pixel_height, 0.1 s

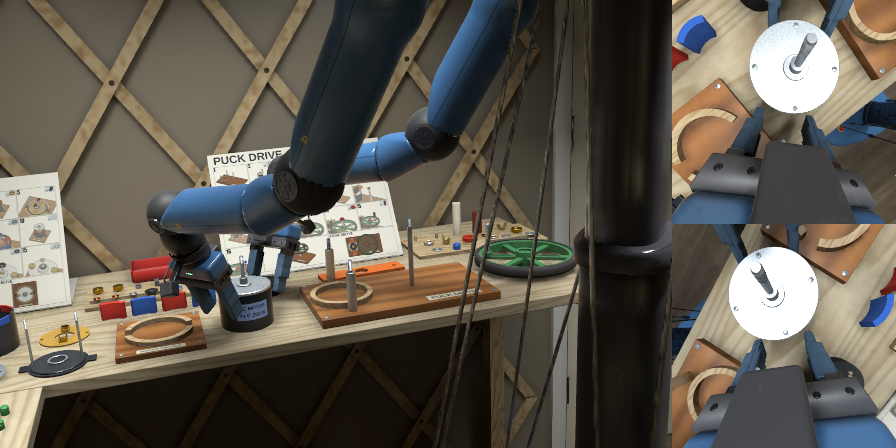R -171 474 1342, -23 91 -36, -84 0 54, 56. L -241 474 1230, 23 90 36, 84 0 -54, 56. Base. Camera 531, -2 26 97, 100 7 0

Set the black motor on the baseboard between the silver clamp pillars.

R265285052 L221308052500500500500 B500500500
